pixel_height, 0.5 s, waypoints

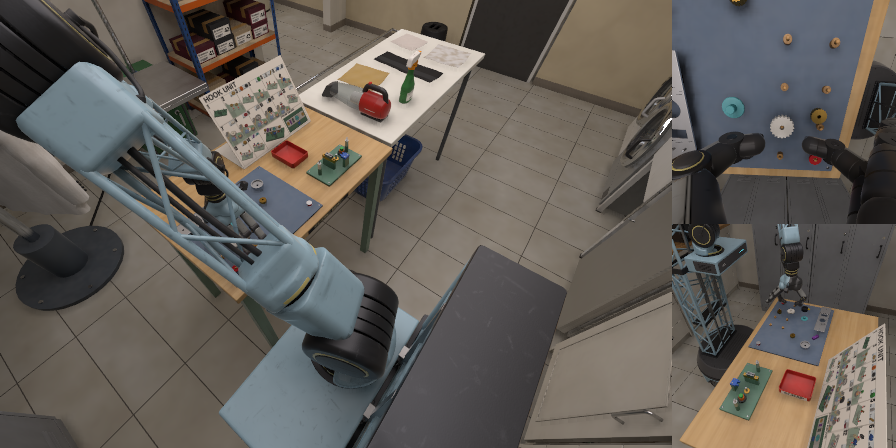R -326 795 552, 1 100 0, 79 -1 -61, 44, tips 0 -35 158, 30 122 159, 0 32 160, -30 125 157. Base. Camera 863, 0 81 59, 100 0 0

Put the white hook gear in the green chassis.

R236240018500500501500t500500500i500503497m500500500r500500500 B500500500
